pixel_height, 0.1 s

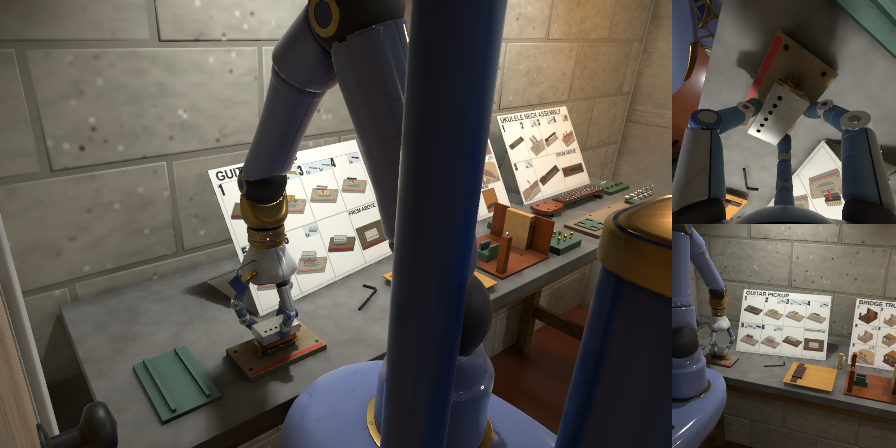R -101 473 696, 3 100 -4, -62 5 79, 49, tips 0 -36 147, 26 17 145, -26 16 146. Base. Camera 529, 1 38 92, 100 -2 0

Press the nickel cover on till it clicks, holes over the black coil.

R272322054500500500485t500511497i497492498m500494499 B500500500
